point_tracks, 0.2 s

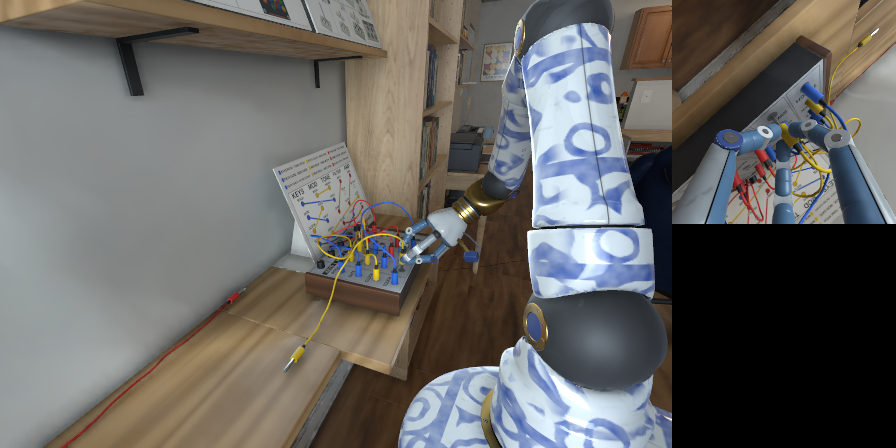R 164 75 749, -71 63 33, -71 -63 -32, 11, tips 0 -12 145, 13 7 146, -13 6 146. Base. Camera 459, -4 -92 -39
0: (448.3, 223.0, 0.710)
1: (410.1, 259.5, 0.754)
2: (401.4, 251.4, 0.744)
3: (0.000, -0.012, 0.145)
4: (0.013, 0.007, 0.146)
5: (-0.013, 0.006, 0.146)
base: (0.000, 0.000, 0.000)

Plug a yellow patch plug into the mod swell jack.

0: (448.0, 223.2, 0.710)
1: (408.3, 258.3, 0.752)
2: (402.8, 253.1, 0.746)
3: (0.000, -0.014, 0.146)
4: (0.011, 0.006, 0.145)
5: (-0.010, 0.006, 0.145)
